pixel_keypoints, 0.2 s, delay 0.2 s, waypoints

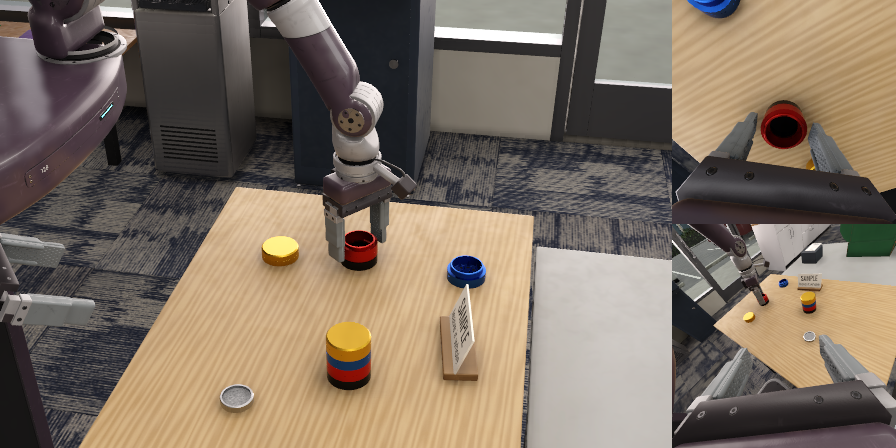R -298 64 988, 72 14 68, 51 56 -66, 94. L 33 28 1382, 2 84 54, -79 34 -51, 72. Base. Camera 807, -2 -84 -54

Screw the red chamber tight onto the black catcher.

R130569500214542500246635500 L520424500515535507526517493 B500500500
